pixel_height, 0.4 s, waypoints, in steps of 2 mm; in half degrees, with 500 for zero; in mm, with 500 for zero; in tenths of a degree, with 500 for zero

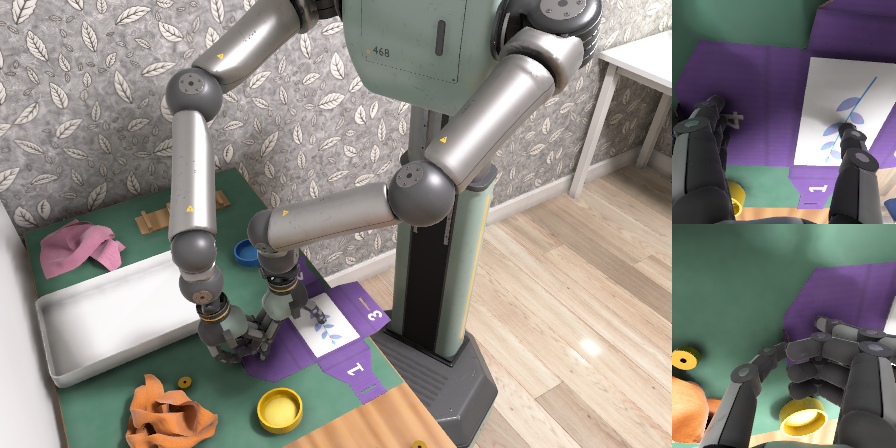R -222 920 690, 12 99 7, 85 -14 50, 0, tips 0 0 145, 23 11 108, 0 11 108, -23 11 108. L -116 927 754, 3 100 1, 86 -3 50, 126, tips 0 75 145, 23 -74 147, 0 -74 146, -23 -74 147. Base. Camera 1705, -1 64 77, 100 2 0

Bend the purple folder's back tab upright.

R236355392500500500500t500501500i500499501m500501500r500500500 L291333386501500496500t500500500i500502501m500502501r500501500 B500500500
